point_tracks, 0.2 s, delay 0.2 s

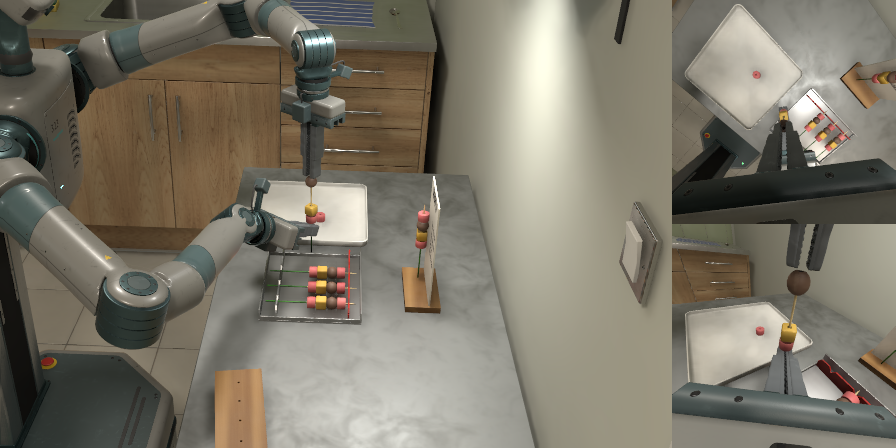R -54 12 1813, 54 2 84, 79 34 -52, 2. L -50 -110 1738, -3 86 51, 79 34 -52, 8. Base. Camera 1005, 3 -86 -51
0: (276.2, 227.3, 1.712)
1: (306.0, 226.7, 1.819)
2: (313.8, 230.1, 1.807)
10: (311.5, 115.2, 1.677)
11: (316.0, 171.3, 1.731)
12: (305.4, 167.1, 1.745)
base: (0.000, 0.000, 0.000)

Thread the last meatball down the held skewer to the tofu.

0: (276.1, 227.4, 1.712)
1: (306.1, 227.2, 1.818)
2: (313.3, 230.4, 1.808)
10: (311.2, 126.6, 1.690)
11: (315.8, 181.9, 1.744)
12: (304.9, 177.6, 1.759)
